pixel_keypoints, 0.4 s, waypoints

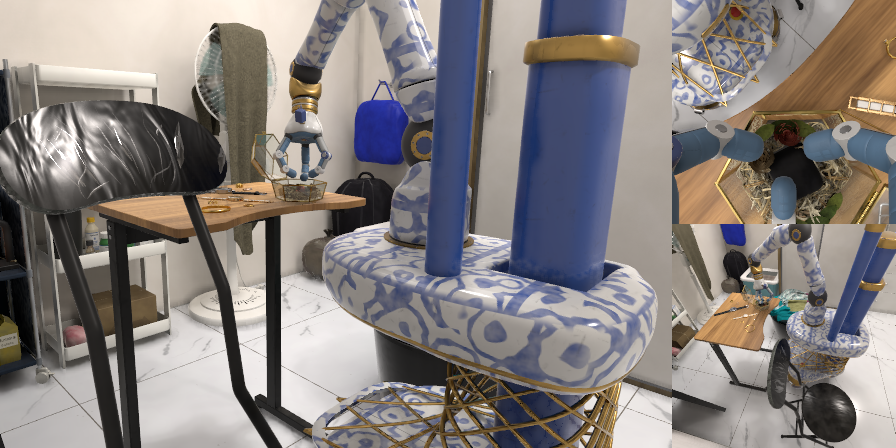R -74 -101 1112, -2 99 -12, -85 4 52, 31, tips 0 -24 132, 20 12 133, -21 12 132. Base. Camera 875, 2 -98 -21

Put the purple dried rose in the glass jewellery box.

R483349540493424562470425539t500499500i501500500m499500500 B500500500
